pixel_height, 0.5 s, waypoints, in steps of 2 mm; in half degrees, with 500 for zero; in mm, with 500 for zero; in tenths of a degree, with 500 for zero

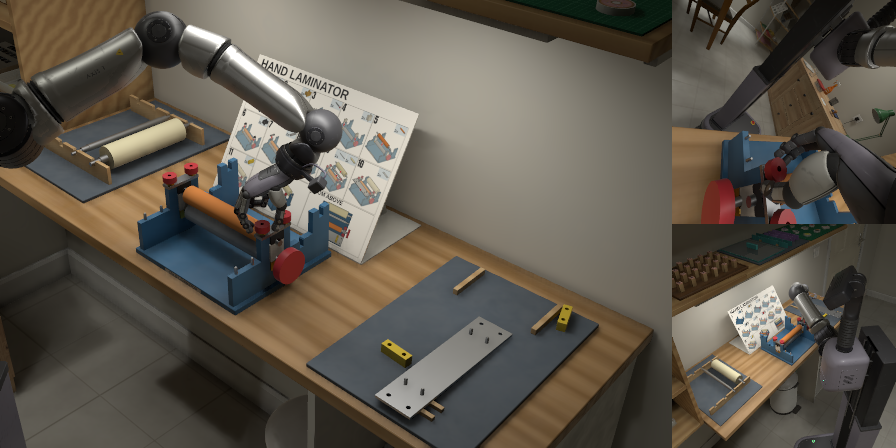R -107 777 1208, 0 100 0, -100 0 0, 30, tips 13 18 104, 20 60 106, 5 60 105, -8 34 55. Base. Camera 1779, 1 54 84, 100 -2 0

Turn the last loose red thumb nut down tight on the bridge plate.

R261224501500502499489t500505500i500494500m500495500r500500500 B500500500
